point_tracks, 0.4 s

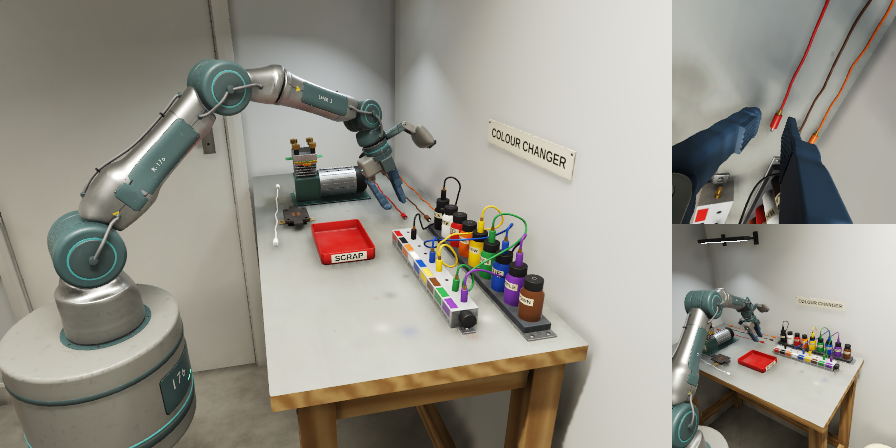R 171 -68 1301, 43 81 40, 86 -50 9, 30. Base. Camera 506, -4 -92 -39
0: (381.1, 159.4, 1.254)
1: (390.5, 202.4, 1.299)
2: (406.2, 193.3, 1.304)
base: (0.000, 0.000, 0.000)

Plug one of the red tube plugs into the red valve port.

0: (384.1, 161.0, 1.257)
1: (392.1, 203.4, 1.307)
2: (408.6, 195.3, 1.306)
